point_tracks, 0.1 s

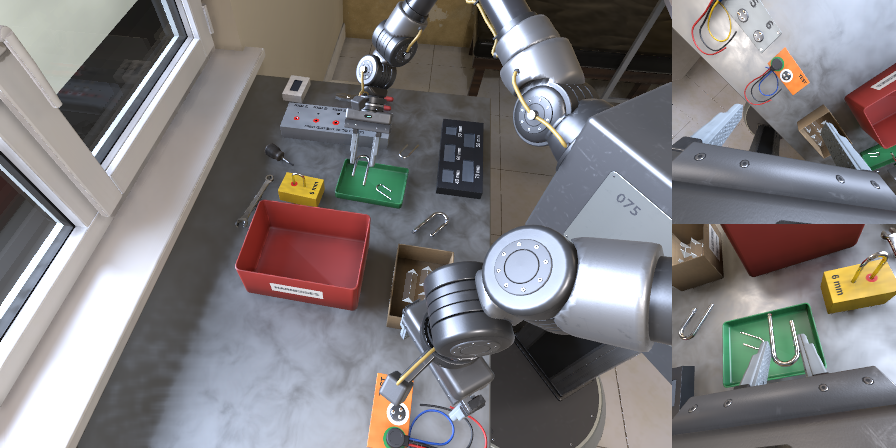R 67 -159 1047, -14 96 26, -97 -18 17, 38. L 131 198 570, 4 56 83, -44 -73 51, 110. Camera 846, -4 -56 -83
0: (369.4, 109.8, 1.016)
1: (373.3, 161.0, 1.042)
2: (350.5, 157.3, 1.052)
10: (447.8, 339.8, 0.471)
11: (405.9, 327.5, 0.603)
12: (459.9, 415.1, 0.537)

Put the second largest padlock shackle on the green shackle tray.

0: (369.1, 117.2, 1.035)
1: (365.5, 166.1, 1.065)
2: (357.6, 164.8, 1.068)
10: (447.4, 339.7, 0.471)
11: (405.6, 327.4, 0.604)
12: (459.6, 414.9, 0.537)
